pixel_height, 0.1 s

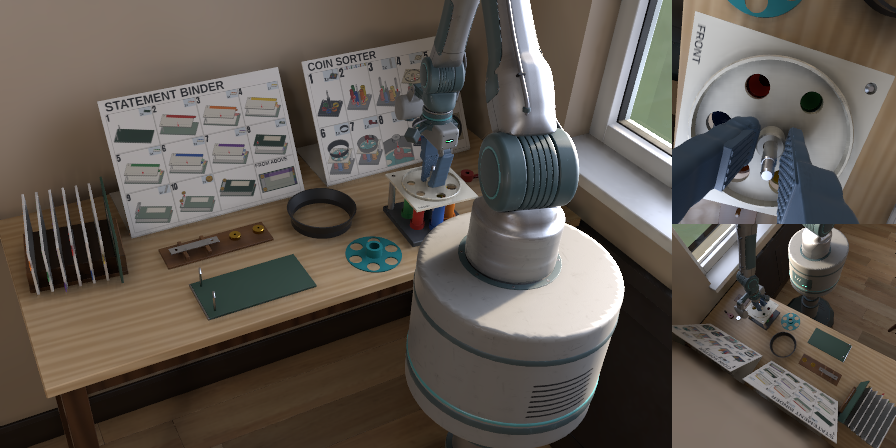R 235 957 1487, 0 100 1, -40 -1 92, 21. Base. Camera 1076, 2 59 81, 100 -3 0

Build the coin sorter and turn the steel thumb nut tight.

R429177115500500500489 B500500500
